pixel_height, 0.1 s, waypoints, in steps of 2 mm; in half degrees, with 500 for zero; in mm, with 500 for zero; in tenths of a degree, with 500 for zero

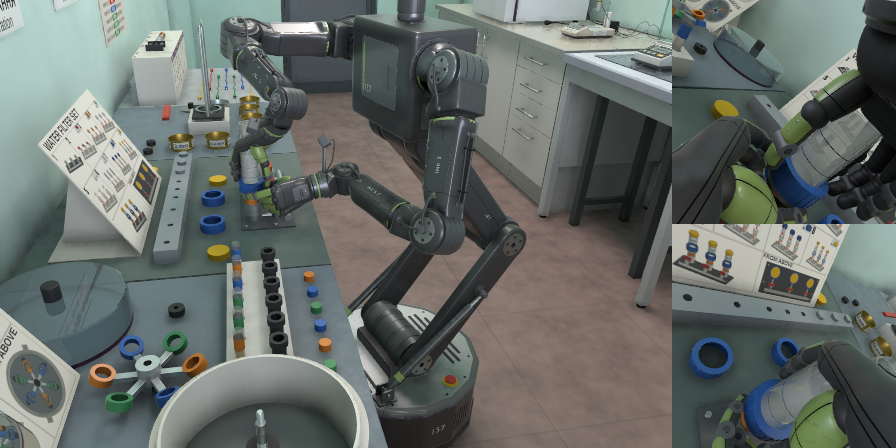R -197 521 1202, -1 100 0, -85 -1 52, 68, tips 15 5 124, 21 88 126, 4 88 126, -12 88 121, -28 90 109. L -192 551 1200, -88 22 42, 43 0 90, 29, tips 15 -18 125, 15 -78 125, 6 -45 62, -10 -43 56, -22 -42 51. Base. Camera 1409, 0 47 88, 100 -1 0

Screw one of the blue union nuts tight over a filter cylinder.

R250178445500427500499t500500500i500500500r500500500l500500500 L253190430500500500485t502482497i502518497m500501501r501501500l501501501 B500500501
